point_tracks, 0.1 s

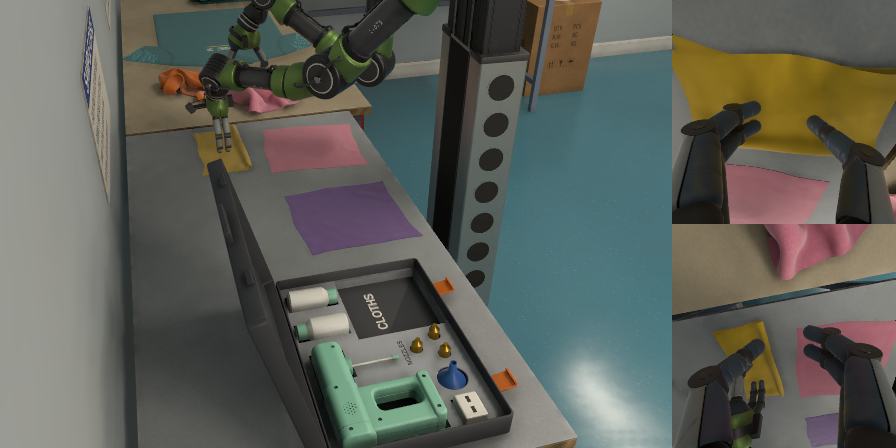R -254 -424 1945, 2 83 56, 98 -12 14, 42, tips 0 -30 146, 12 29 146, -12 29 146. L -318 -228 1869, 1 84 54, -31 -52 80, 50, tips 0 34 145, 12 -33 147, -12 -33 147. Base. Camera 884, 0 -83 -56
0: (243.1, 35.2, 1.878)
1: (236.3, 77.0, 1.941)
2: (257.8, 75.1, 1.950)
3: (0.000, -0.030, 0.146)
4: (0.012, 0.029, 0.146)
5: (-0.012, 0.029, 0.146)
10: (215.9, 100.3, 1.804)
11: (218.2, 135.7, 1.898)
12: (222.5, 146.2, 1.841)
13: (0.000, 0.034, 0.145)
14: (0.012, -0.033, 0.147)
15: (-0.012, -0.033, 0.147)
base: (0.000, 0.000, 0.000)

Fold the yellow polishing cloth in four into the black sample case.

0: (243.1, 35.2, 1.878)
1: (236.2, 77.0, 1.941)
2: (257.8, 75.1, 1.950)
10: (216.6, 103.8, 1.810)
11: (218.9, 138.9, 1.903)
12: (223.1, 149.5, 1.847)
14: (0.012, -0.034, 0.146)
